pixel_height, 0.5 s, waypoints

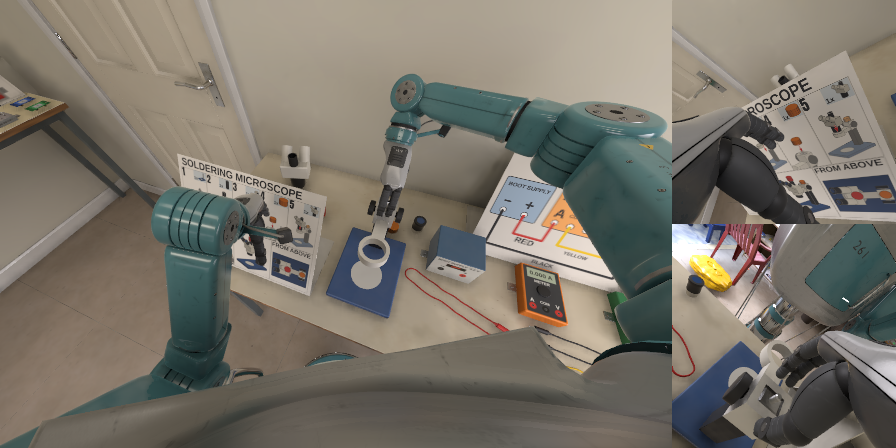R 127 421 360, -2 100 0, -34 -1 -94, 52, tips 16 13 124, 23 80 126, 5 80 126. L -154 403 254, 0 100 0, 16 0 -99, 96, tips 15 12 123, 21 -106 124, 4 -106 125. Base. Camera 645, 0 82 57, 100 0 0

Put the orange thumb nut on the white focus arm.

R406170287501549500517t499491500i499508500m499508500 L262233243 B500500500
